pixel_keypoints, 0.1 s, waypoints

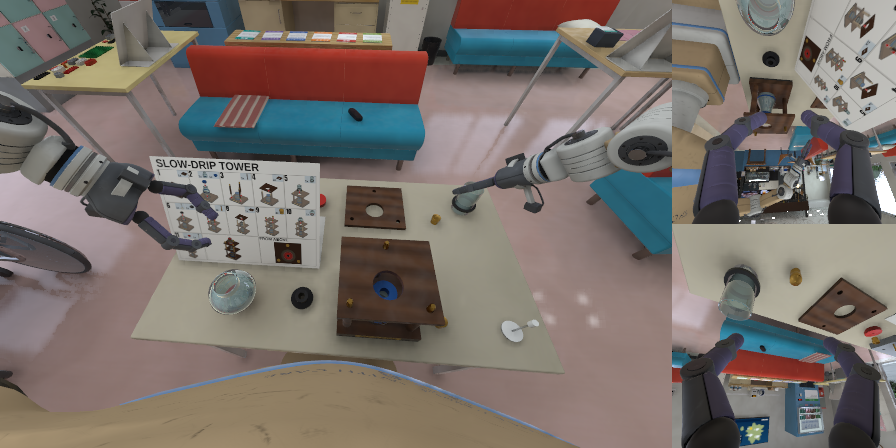R 365 -100 612, -21 5 98, -93 29 -22, 95, tips 0 -56 146, 0 55 147. L -227 5 407, 57 43 70, -10 -81 58, 40, tips 0 28 146, 0 -28 147. Base. Head 4 54. Camera 632, 0 -58 -81

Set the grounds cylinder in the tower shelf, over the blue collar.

R681420593667433564625437596t500500500 L287448500374482504365526496t500500500i500500500 B500500501 E498496
